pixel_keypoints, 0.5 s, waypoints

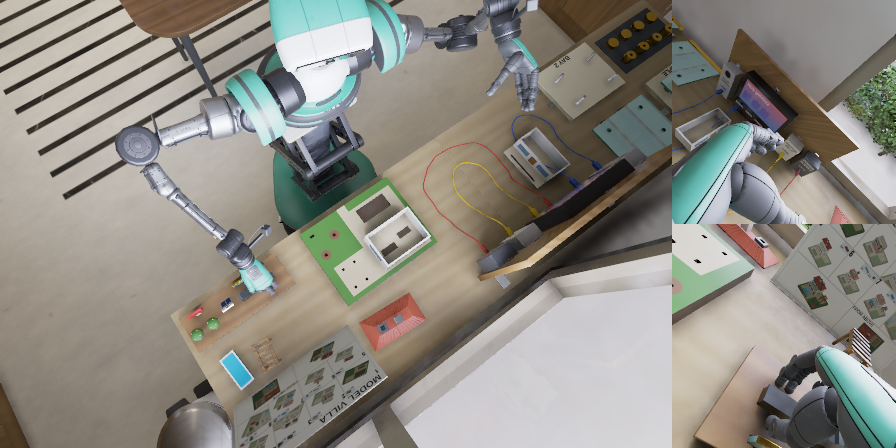R -218 175 1225, -1 25 97, 59 78 -20, 34, tips 15 22 124, 24 71 125, 6 71 125, -10 40 66, -21 39 59. L 431 -309 949, -28 94 19, -94 -23 -25, 96, tips 15 12 123, 21 -106 124, 4 -106 125, -13 -107 122, -28 -104 102. Base. Camera 1261, 1 -26 -97

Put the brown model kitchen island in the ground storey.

R424573501428573499435587502t500509500i500490500m500489500r500500500l500500500 L691237500653301500692322500 B500500500
